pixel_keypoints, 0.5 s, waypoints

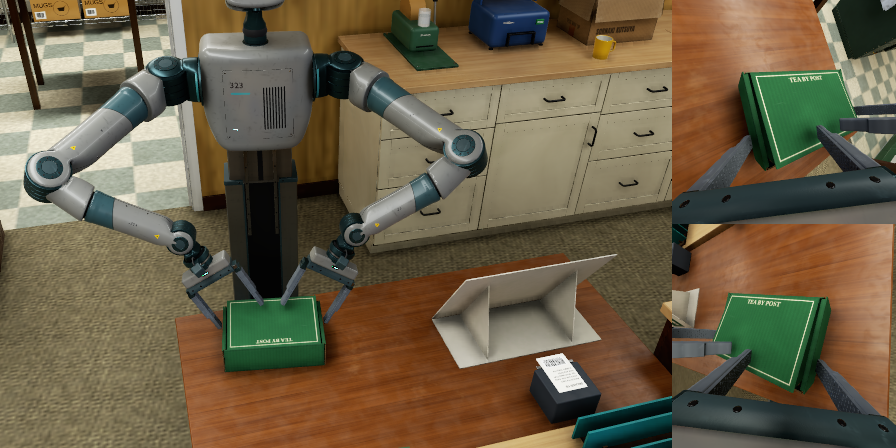R -255 230 1831, 49 76 43, -86 49 12, 118. L -80 225 1852, -49 81 31, -86 -41 -30, 118. Base. Camera 1339, 2 -82 -58

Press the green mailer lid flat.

R375579500423610500379647500 L493578505448616505493645505 B500500500
